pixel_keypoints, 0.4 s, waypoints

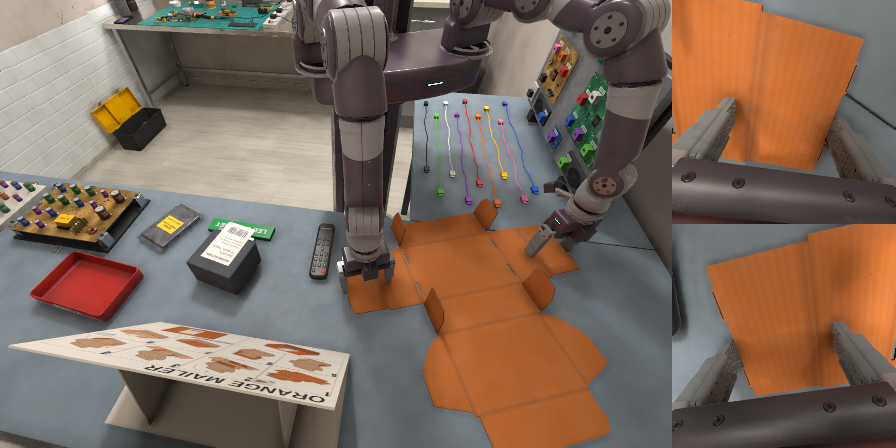R 71 135 738, 9 66 75, 98 -21 7, 94. L 538 60 794, -6 67 74, 98 -12 18, 94. Base. Camera 659, -2 -66 -75

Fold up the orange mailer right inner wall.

R528539493510591500554573491 L741484496725532497691536492 B500500500
